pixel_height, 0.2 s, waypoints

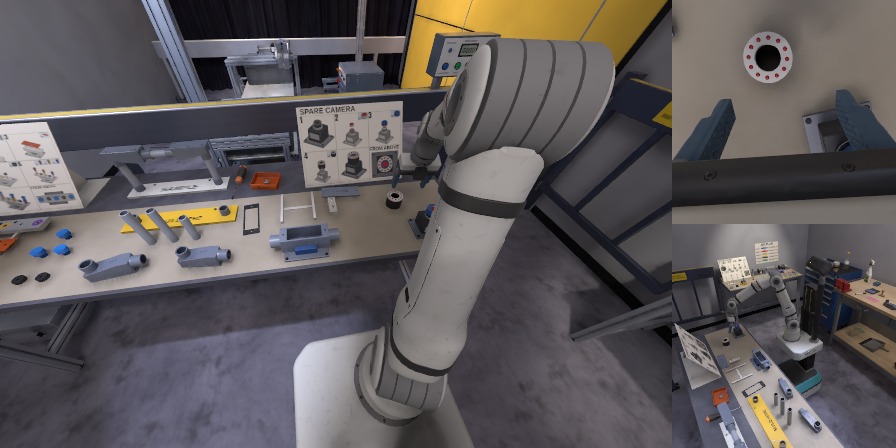R 241 463 597, -1 96 28, 100 1 0, 85. Base. Head -10 48. Camera 597, 0 74 67, 100 0 0

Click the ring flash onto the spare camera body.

R399186104507496499500 B500500500
